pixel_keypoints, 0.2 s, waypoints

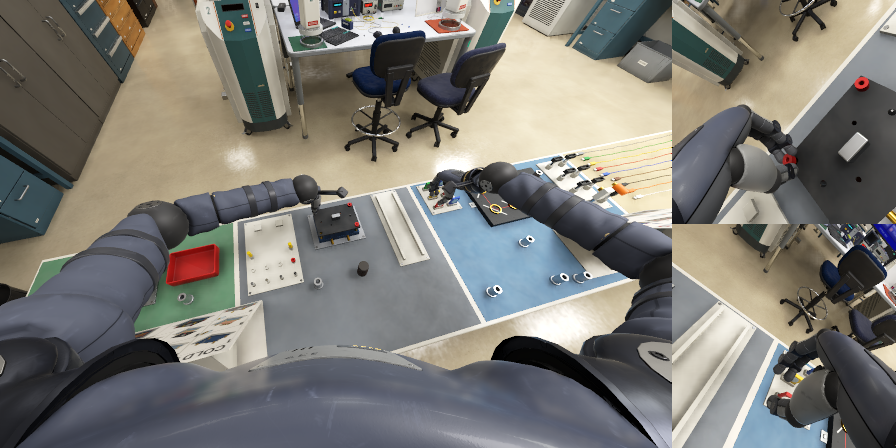R 334 -89 736, 0 52 86, -25 -83 50, 25, tips 15 27 125, 24 67 126, 6 66 125, -10 40 66, -22 39 60. L -75 -52 797, -4 62 79, -1 79 -62, 6, tips 15 -37 125, 24 -58 125, 6 -58 126, -10 -42 57, -22 -41 52. Base. Head 0 59. Camera 734, 0 -52 -85

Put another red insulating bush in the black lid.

R616419500604468497596449503t500500500m500500500r500500500l500500500 L477440502478480507478475498t500490497i499504499m500506498r500500500l500500500 B500500500
